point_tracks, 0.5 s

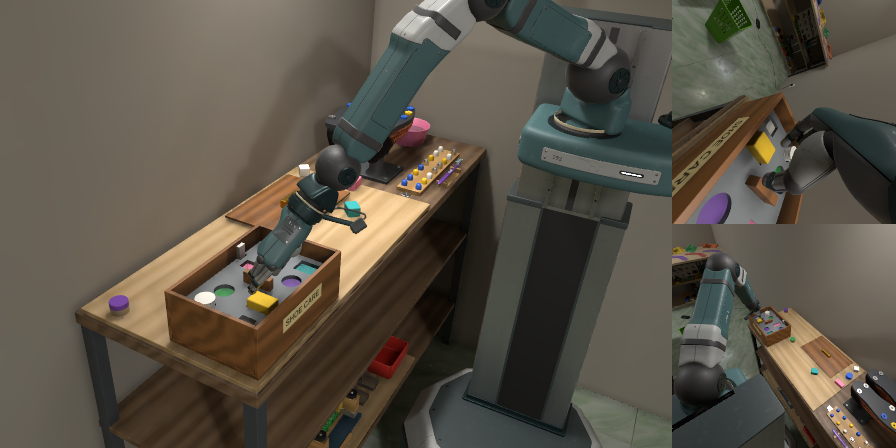R -124 96 1099, -37 62 69, -55 46 -70, 30, tips 15 16 124, 15 78 125, 7 44 68. Base. Camera 774, 4 -87 -50
0: (285.8, 236.8, 1.015)
1: (272.6, 270.8, 1.116)
2: (254.7, 285.6, 1.081)
3: (0.015, 0.016, 0.124)
4: (0.015, 0.078, 0.125)
5: (0.007, 0.044, 0.068)
base: (0.000, 0.000, 0.000)

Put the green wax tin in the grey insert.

0: (276.4, 179.6, 1.114)
1: (281.8, 226.4, 1.203)
2: (257.7, 232.0, 1.181)
3: (0.015, 0.015, 0.124)
4: (0.015, 0.079, 0.125)
5: (0.007, 0.044, 0.074)
